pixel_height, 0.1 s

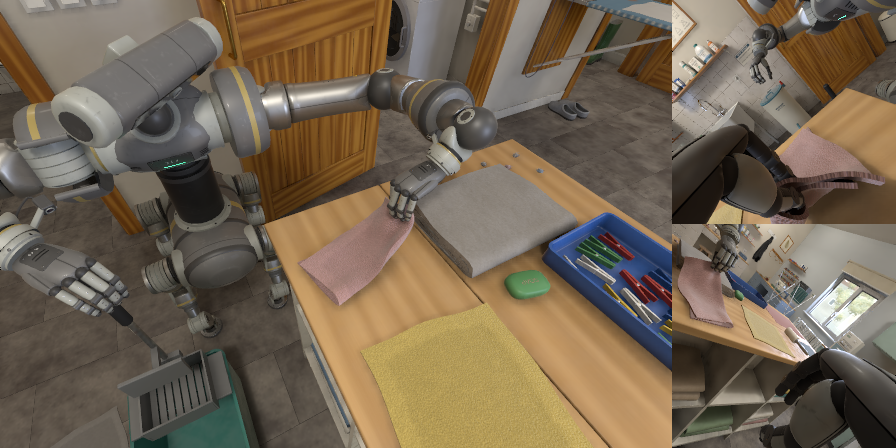R -344 441 256, 33 94 -11, 89 -35 -30, 30, tips 13 18 104, 17 61 106, 3 60 105, -11 61 103, -23 63 92. L 118 465 457, -19 98 -10, 86 22 46, 3, tips 13 -27 106, 17 -43 106, 3 -42 106, -11 -38 102, -23 -40 92. Camera 563, 0 74 67, 100 0 0

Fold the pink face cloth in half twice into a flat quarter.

R110292122500500500499t500501500i500500500m500500500r500500500l500500500 L400207100501500499498t501478492i500509496m501506497r500500500l500500500
